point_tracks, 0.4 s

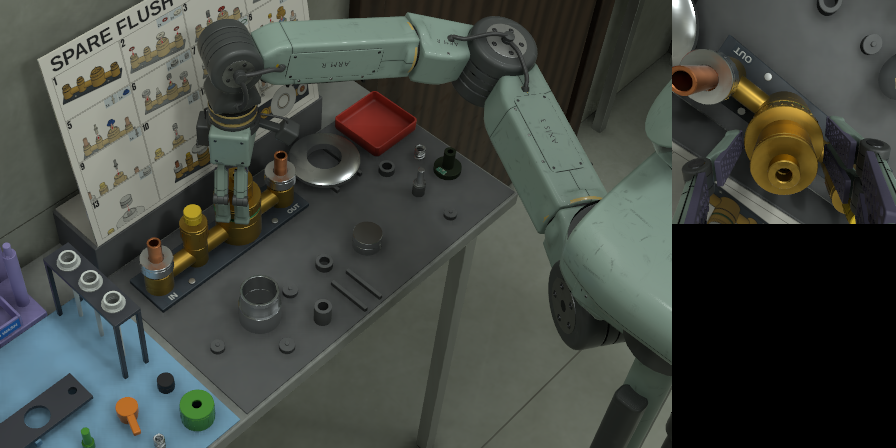R -138 -45 1554, -3 65 76, -9 75 -65, 71. Camera 1246, 4 -65 -76
0: (232.9, 128.6, 1.463)
1: (240.6, 166.6, 1.584)
2: (231.0, 214.9, 1.525)

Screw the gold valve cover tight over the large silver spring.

0: (233.2, 128.4, 1.464)
1: (256.5, 176.2, 1.573)
2: (214.9, 204.4, 1.536)
